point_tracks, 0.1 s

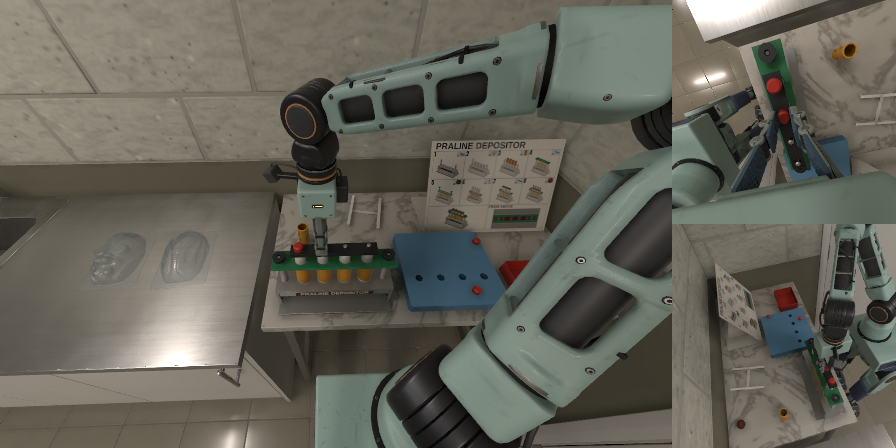R -31 39 534, 0 67 74, -3 -74 67, 21. Base. Camera 648, 0 -68 -73
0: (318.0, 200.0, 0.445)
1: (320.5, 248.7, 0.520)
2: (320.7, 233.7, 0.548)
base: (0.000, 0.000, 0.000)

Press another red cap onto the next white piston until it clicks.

0: (318.6, 204.3, 0.454)
1: (321.2, 249.9, 0.532)
2: (321.3, 238.7, 0.553)
